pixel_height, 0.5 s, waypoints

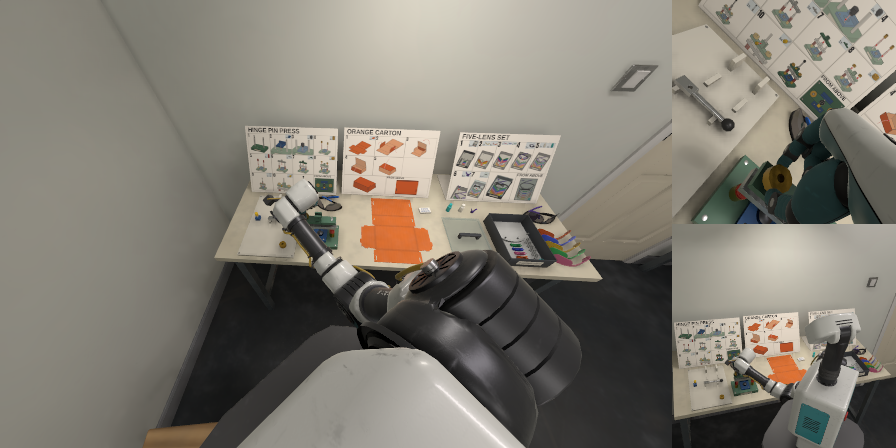R -116 627 549, 0 100 -1, -11 2 99, 11, tips 15 30 124, 16 66 125, 6 45 63, -10 43 56, -22 42 50. Base. Head -41 51. Camera 763, 0 78 63, 100 0 0

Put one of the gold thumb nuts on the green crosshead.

R304214135500626499489t502508498i501490498r500500500l501500500 B500500500
